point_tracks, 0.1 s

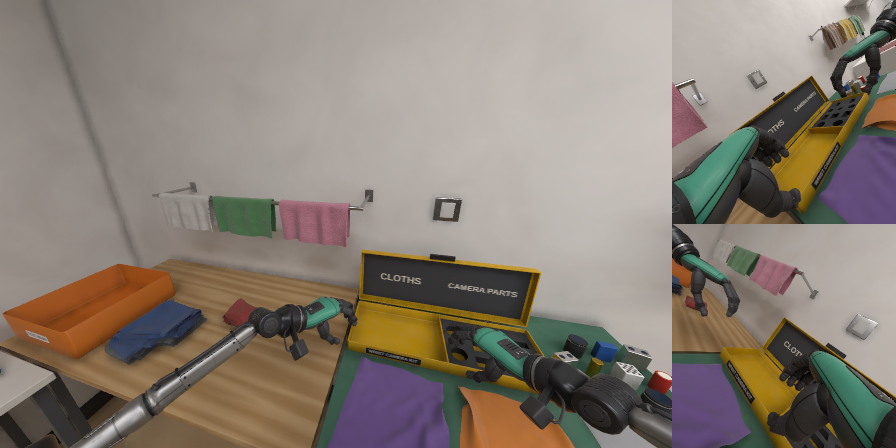R 288 306 509, -25 67 69, -28 -74 61, 47, tips 15 16 124, 21 78 125, 4 78 125, -12 78 122, -28 80 109. L 22 279 588, 47 72 50, -67 66 -33, 46, tips 15 -16 124, 21 -77 126, 4 -77 125, -13 -78 121, -27 -80 109. Base. Head 17 17. Camera 625, -1 -94 -34
0: (502.2, 341.2, 0.426)
1: (471.2, 374.3, 0.489)
2: (452.8, 341.9, 0.530)
3: (0.015, 0.016, 0.124)
4: (0.021, 0.078, 0.125)
5: (0.004, 0.078, 0.125)
6: (-0.012, 0.078, 0.122)
7: (-0.028, 0.080, 0.109)
10: (320.0, 304.3, 0.528)
11: (334.7, 339.6, 0.577)
12: (351.4, 319.0, 0.599)
13: (0.015, -0.016, 0.124)
14: (0.021, -0.077, 0.126)
15: (0.004, -0.077, 0.125)
16: (-0.013, -0.078, 0.121)
17: (-0.027, -0.080, 0.109)
base: (0.000, 0.000, 0.000)
head: (0.299, 0.300)

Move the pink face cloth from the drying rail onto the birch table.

0: (505.3, 342.3, 0.414)
1: (468.0, 368.5, 0.488)
2: (453.6, 335.2, 0.525)
10: (319.5, 304.7, 0.515)
11: (338.1, 336.5, 0.572)
12: (352.1, 313.6, 0.594)
13: (0.015, -0.017, 0.124)
